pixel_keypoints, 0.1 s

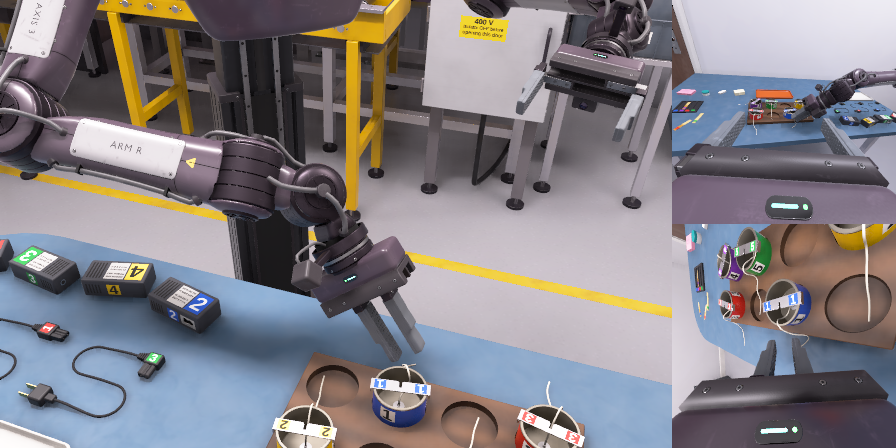R 80 144 728, 52 85 11, -78 42 47, 22. L 292 -135 767, -53 65 -54, -84 -35 41, 110. Camera 597, -1 -80 -60

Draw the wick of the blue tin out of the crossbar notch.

R513537489581656489552674489 L760264500682317500785360500
